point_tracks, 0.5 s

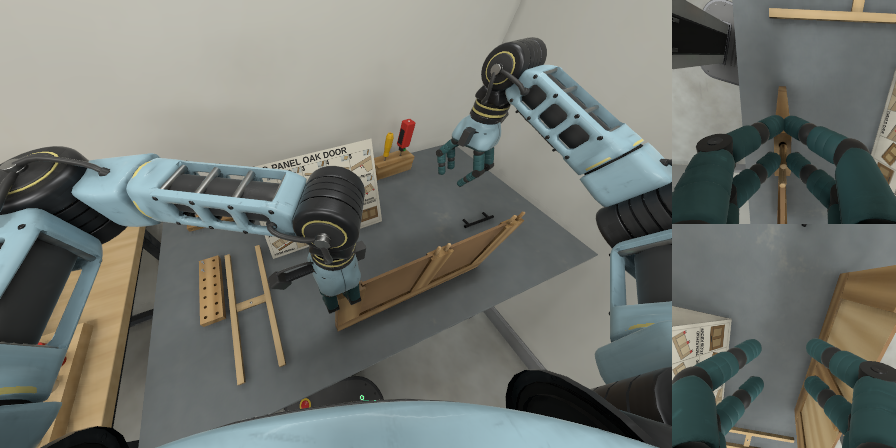R 293 -125 543, 0 63 78, 60 62 -50, 36, tips 18 -26 132, 19 26 131, -19 26 131, -19 -26 131. L -2 119 408, 1 61 79, -39 -72 57, 0, tips 18 6 130, 19 -7 130, -19 -10 131, -19 10 131. Base. Camera 665, 0 -63 -78
0: (480.8, 123.1, 0.449)
1: (446.0, 165.6, 0.557)
2: (466.1, 177.3, 0.529)
3: (0.018, -0.026, 0.132)
4: (0.019, 0.026, 0.131)
5: (-0.019, 0.026, 0.131)
6: (-0.019, -0.026, 0.131)
10: (332.2, 255.9, 0.313)
11: (331.6, 283.7, 0.414)
12: (335.9, 293.5, 0.403)
13: (0.018, 0.006, 0.130)
14: (0.019, -0.007, 0.130)
15: (-0.019, -0.010, 0.131)
16: (-0.019, 0.010, 0.131)
base: (0.000, 0.000, 0.000)

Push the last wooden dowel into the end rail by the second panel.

0: (480.7, 123.1, 0.449)
1: (446.1, 165.6, 0.557)
2: (466.1, 177.3, 0.529)
10: (332.1, 258.4, 0.317)
11: (331.0, 283.9, 0.420)
12: (336.5, 296.6, 0.405)
13: (0.018, 0.015, 0.132)
14: (0.019, -0.014, 0.131)
15: (-0.019, -0.015, 0.131)
16: (-0.019, 0.015, 0.131)
